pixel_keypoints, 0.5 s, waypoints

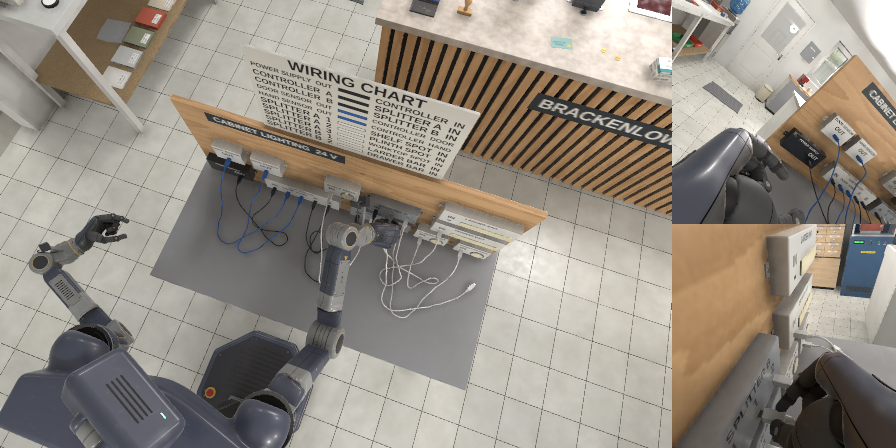R 167 -7 1283, 19 -29 94, 95 31 -9, 0, tips 14 37 123, 16 59 125, 6 45 63, -10 43 56, -22 42 50. L -662 14 1278, 99 3 15, 2 95 -31, 19, tips 15 -23 124, 15 -71 125, 6 -43 74, -10 -40 66, -21 -39 60. Base. Camera 1402, 0 -31 -95

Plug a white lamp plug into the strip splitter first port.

R548513501550494501553495501t505522491i505475489m500500500r499499500l500500500 L247504500287512501289499499t500500500i499499499m500500500r500500499l500500500 B500500501
